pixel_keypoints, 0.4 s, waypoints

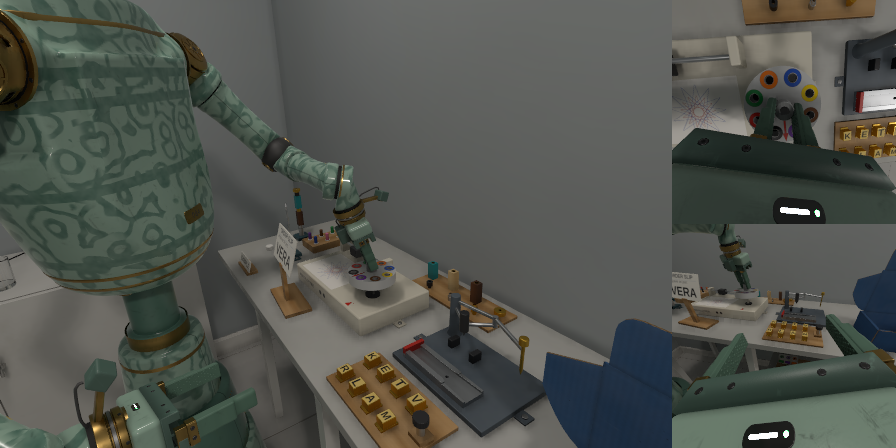R -144 213 519, 77 -21 60, 61 -2 -79, 110. L 80 88 910, 37 84 39, 20 33 -92, 23. Base. Camera 543, -8 -93 -35

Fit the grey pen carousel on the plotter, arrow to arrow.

R292808501 L515502507535569519533564496 B500500500
